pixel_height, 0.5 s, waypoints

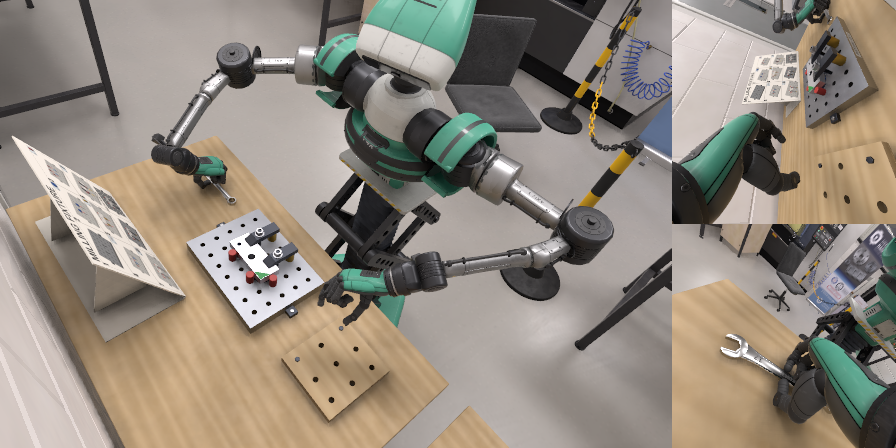R -232 974 966, 10 99 8, 74 -12 66, 4, tips 18 34 105, 18 62 107, 7 44 68, -10 40 60, -22 40 55. L 116 820 476, -42 82 -39, 86 22 -46, 32, tips 15 -14 124, 15 -79 125, 6 -44 74, -10 -40 66, -21 -39 60. Base. Camera 970, 11 75 65, 99 -14 0

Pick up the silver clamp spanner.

R212182001500500500497t501501499i500497500m500500499r500502498l500500499 L334309150500500500499t500499500i500500500m500500500r500500500l500500500 B500500500
